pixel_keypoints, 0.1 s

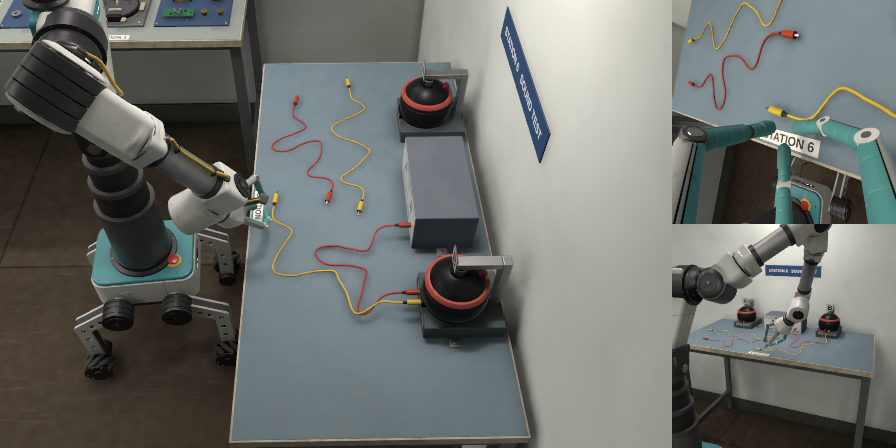R -167 -42 1420, 29 -5 96, -30 94 14, 21, tips 0 -17 199, 14 8 200, -15 9 200. Base. Camera 1128, 0 -63 -77

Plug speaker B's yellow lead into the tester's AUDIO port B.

R399473504424458504420480503t500500500i500500500m500500500 B500500500
